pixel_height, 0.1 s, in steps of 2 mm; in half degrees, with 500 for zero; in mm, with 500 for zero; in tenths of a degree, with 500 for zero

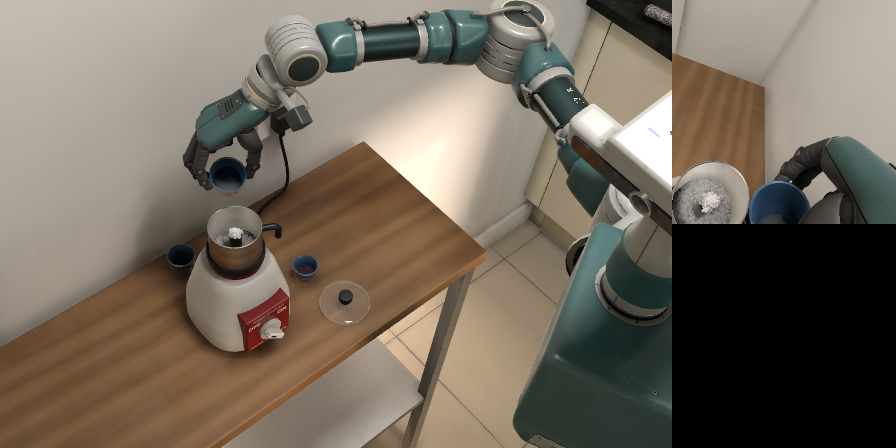R -98 932 824, 3 100 -4, -97 2 -25, 45, tips 15 18 124, 24 77 125, 6 78 125, -10 43 56, -22 42 51. Base. Camera 2074, 5 78 62, 100 -6 0

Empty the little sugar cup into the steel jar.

R251169571475494494485t501520496i499490498m501490497r500500500l501499501 B500500500
